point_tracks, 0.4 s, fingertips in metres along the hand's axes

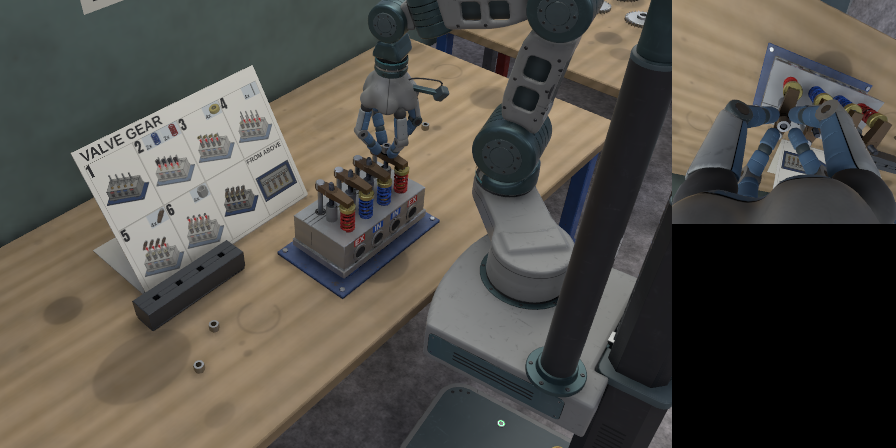R 99 -155 1379, 1 75 66, -93 25 -27, 25, tips 0 -22 157, 22 0 157, 0 22 158, -22 0 157. Base. Camera 996, -1 -75 -67
0: (389.1, 88.5, 1.299)
1: (396.8, 140.2, 1.385)
2: (375.7, 145.2, 1.373)
3 thumb: (0.000, -0.022, 0.157)
4 index: (0.022, 0.000, 0.157)
5 middle: (0.000, 0.022, 0.158)
6 ring: (-0.022, 0.000, 0.157)
base: (0.000, 0.000, 0.000)

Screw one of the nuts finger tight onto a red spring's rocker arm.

0: (388.5, 88.6, 1.300)
1: (388.2, 136.4, 1.396)
2: (383.6, 149.3, 1.363)
3 thumb: (0.000, -0.021, 0.157)
